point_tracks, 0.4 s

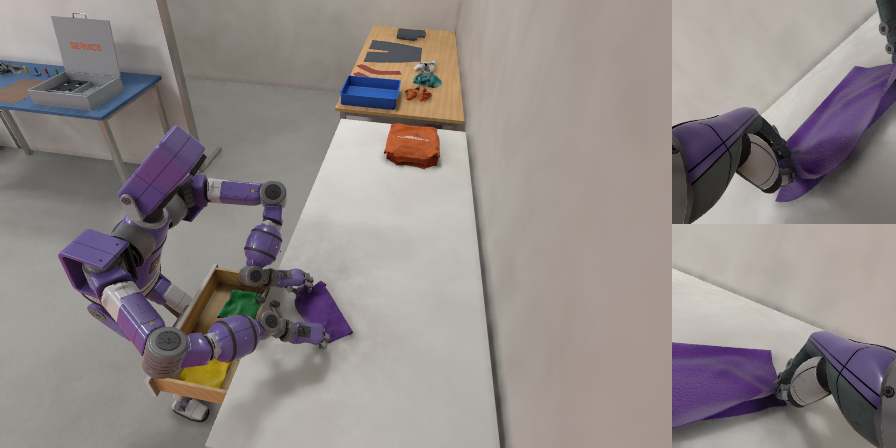R -49 376 1290, 29 53 80, 96 -12 -27, 0, tips 15 43 124, 22 49 125, 7 49 126, -13 47 122. L -118 243 1435, 33 52 79, -91 40 11, 13, tips 16 -36 123, 21 -64 125, 4 -65 124, -13 -62 122. Base. Camera 1956, 2 -75 -66
0: (307.5, 325.8, 1.194)
1: (317.3, 337.7, 1.292)
2: (323.1, 337.4, 1.287)
3: (0.015, 0.043, 0.124)
4: (0.022, 0.049, 0.125)
5: (0.007, 0.049, 0.126)
6: (-0.013, 0.047, 0.122)
10: (288.9, 275.9, 1.340)
11: (298.5, 291.3, 1.437)
12: (306.8, 287.8, 1.433)
13: (0.016, -0.036, 0.123)
14: (0.021, -0.064, 0.125)
15: (0.004, -0.065, 0.124)
16: (-0.013, -0.062, 0.122)
base: (0.000, 0.000, 0.000)

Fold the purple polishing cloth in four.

3: (0.020, 0.078, 0.104)
4: (0.019, 0.026, 0.114)
5: (0.005, 0.037, 0.119)
6: (-0.013, 0.048, 0.122)
10: (288.7, 275.5, 1.339)
11: (297.0, 291.4, 1.436)
12: (307.8, 286.9, 1.432)
13: (0.015, -0.027, 0.124)
14: (0.021, -0.066, 0.125)
15: (0.004, -0.067, 0.125)
16: (-0.013, -0.067, 0.122)
